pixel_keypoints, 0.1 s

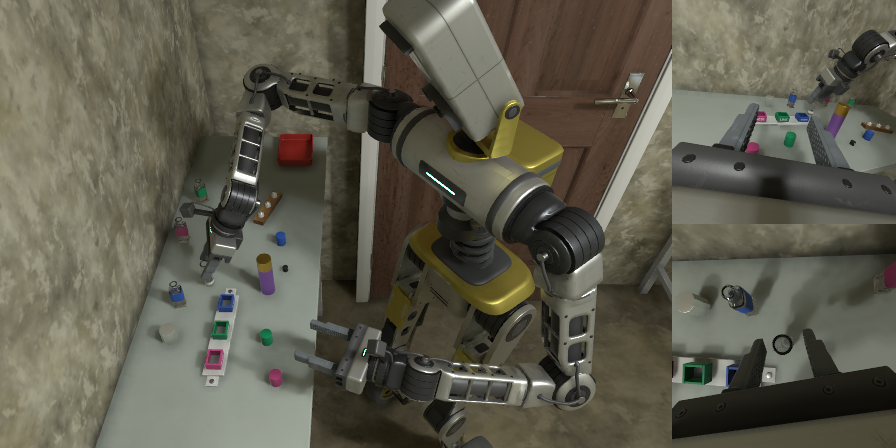R -291 92 1194, -46 70 56, -21 -69 69, 46. L -49 214 976, -93 -26 27, 37 -66 66, 60. Base. Camera 969, -1 -71 -71

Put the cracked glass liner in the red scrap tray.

R389504501371569508371551492 L534704500 B500500500
